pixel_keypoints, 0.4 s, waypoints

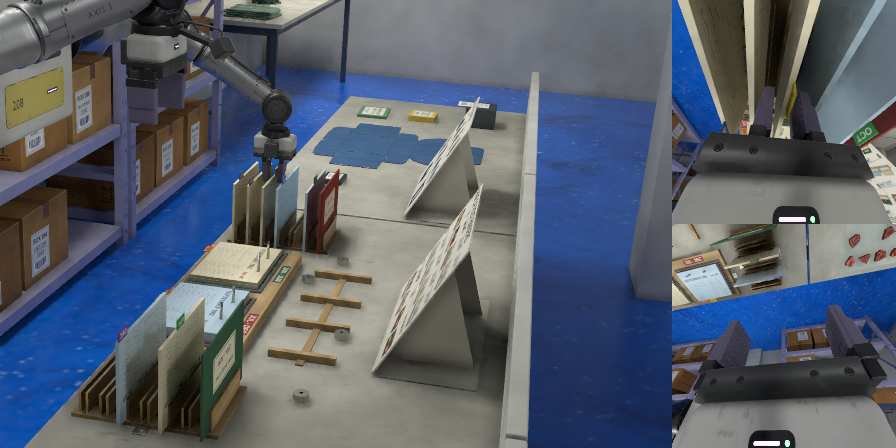R -249 -163 1393, -6 94 33, -20 31 -93, 94. L -152 -118 2445, -6 94 33, 98 12 -16, 25. Base. Camera 862, 6 -94 -33

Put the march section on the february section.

R322195500 L440360501441431502434430500 B500500500
